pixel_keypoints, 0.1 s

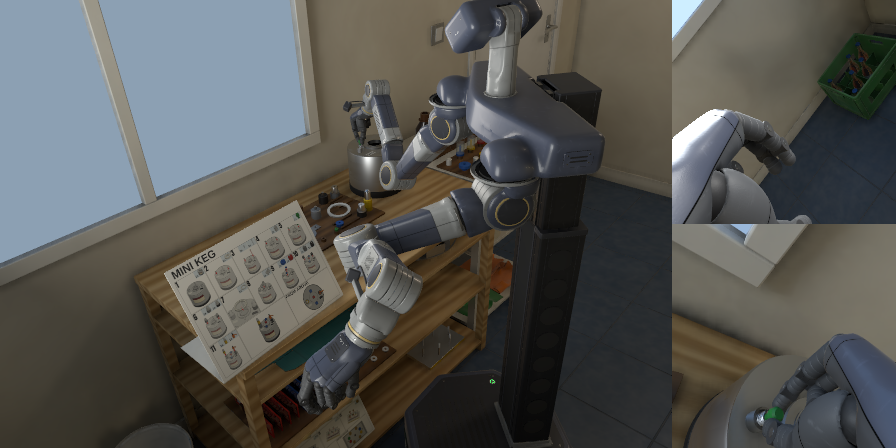R 87 -303 1940, 9 85 53, -47 -43 77, 2, tips 16 34 124, 16 57 125, 7 46 63, -10 43 56, -22 41 51. L -5 292 908, 9 85 52, 93 -26 27, 45, tips 15 -17 124, 24 -76 126, 7 -77 125, -10 -40 66, -21 -39 60. Base. Camera 979, -8 -85 -52

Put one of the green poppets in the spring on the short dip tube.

R521328502524376504522375499t502511497i501491497m500499501r500500500l500500500 L489679500513748499479766501t500500500i500500500r500500499l500500500 B500500500
